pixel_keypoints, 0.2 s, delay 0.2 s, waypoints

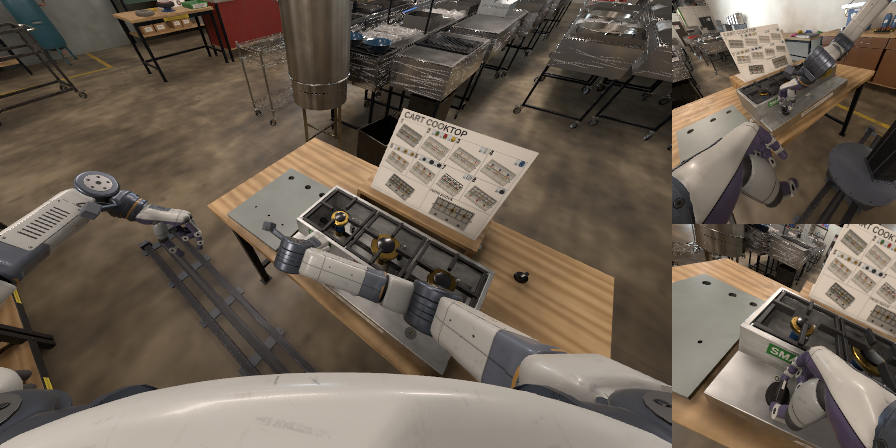R -88 90 735, -22 47 86, 64 -59 49, 18, tips 15 24 124, 16 69 125, 7 45 62, -10 43 56, -22 42 51. L -390 65 597, 24 88 41, -88 37 -29, 17, tips 15 -24 124, 15 -69 126, 6 -43 74, -10 -40 66, -21 -39 60. Base. Head 0 52. Camera 1523, 0 -62 -79

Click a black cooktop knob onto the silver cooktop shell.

R477519513470545517475539506t502517496i502484496m500499501r500500500l501499501 L329474500347538502359532498t500500500i500500500m501499500r500500499l500500500 B500500500
